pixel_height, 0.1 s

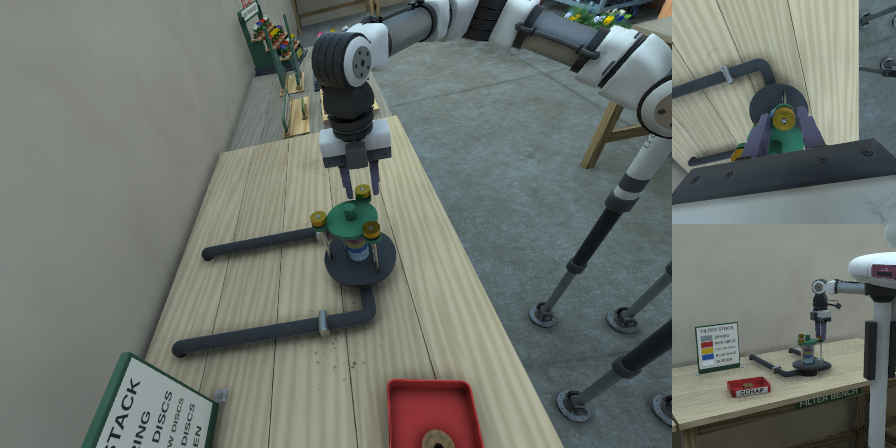R -18 356 439, 0 100 0, 100 0 2, 37. Base. Camera 534, -13 70 70, 98 19 0

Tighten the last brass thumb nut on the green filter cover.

R361188178500451500499 B500500500
